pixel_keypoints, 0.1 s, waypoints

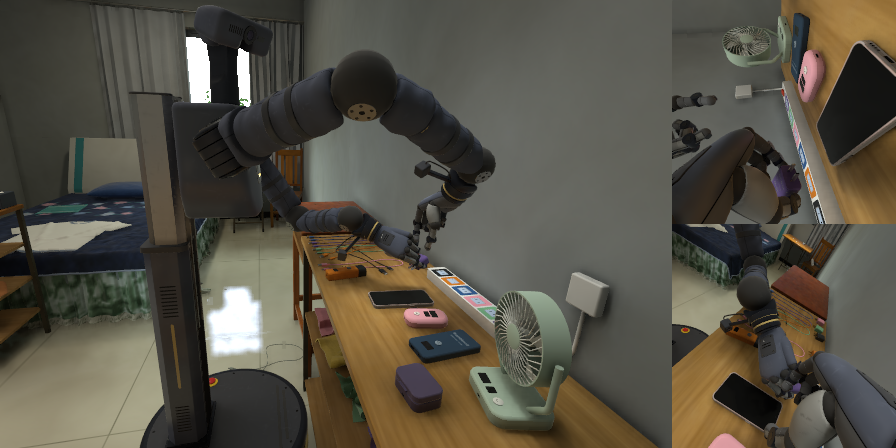R 208 39 804, -17 96 24, -19 -27 94, 28, tips 15 17 124, 15 77 125, 6 44 74, -9 40 66, -21 39 59. L 223 109 928, 76 49 44, -41 -16 90, 17, tips 14 -25 125, 15 -69 126, 7 -45 63, -10 -42 56, -22 -41 51. Base. Camera 442, 3 -96 -28

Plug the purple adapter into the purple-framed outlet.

R603448516595525512585514519t500500500i500501500m500500500r500499500l500500499 L538536449575555434578559447t501488498i502512497m500500500r500498499l500500500 B500500500
